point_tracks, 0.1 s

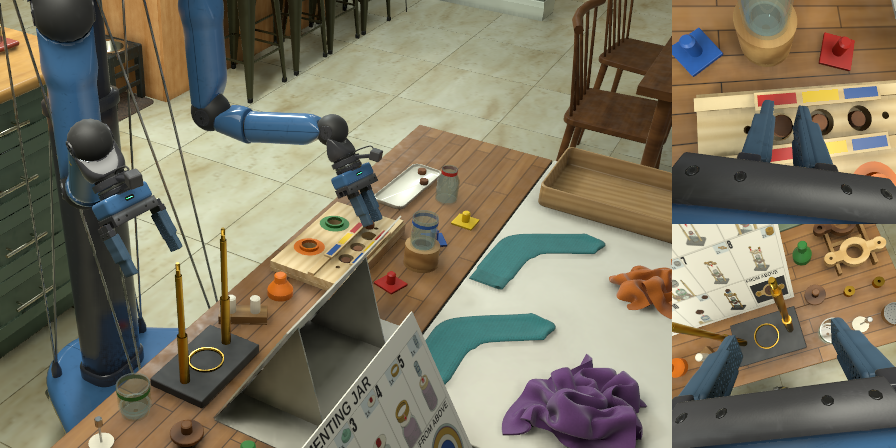R -319 56 1505, 45 89 13, -59 40 -70, 94. L 83 -13 2017, 41 91 7, -69 36 -63, 23. Base. Camera 1133, 4 -85 -53
0: (118.0, 193.6, 1.490)
1: (174.9, 241.5, 1.545)
2: (126.1, 269.5, 1.465)
10: (349.7, 170.2, 2.009)
11: (364.5, 220.6, 2.004)
12: (376.7, 214.1, 2.031)
base: (0.000, 0.000, 0.000)

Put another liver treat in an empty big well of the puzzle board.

0: (118.0, 193.6, 1.490)
1: (174.8, 241.5, 1.545)
2: (126.1, 269.4, 1.465)
10: (349.6, 172.2, 2.012)
11: (364.9, 222.3, 2.008)
12: (376.1, 216.4, 2.032)
